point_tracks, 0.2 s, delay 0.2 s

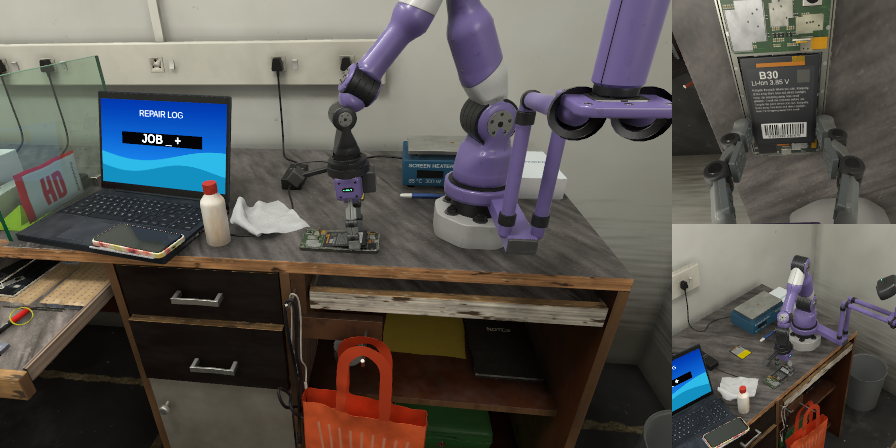R 35 18 764, 12 88 45, 13 -47 87, 51. Camera 394, -2 -88 -47
0: (347.5, 169.0, 0.709)
1: (353.2, 243.4, 0.732)
2: (356.8, 223.6, 0.795)

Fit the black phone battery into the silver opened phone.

0: (347.5, 169.2, 0.709)
1: (352.7, 245.9, 0.726)
2: (357.2, 221.8, 0.801)
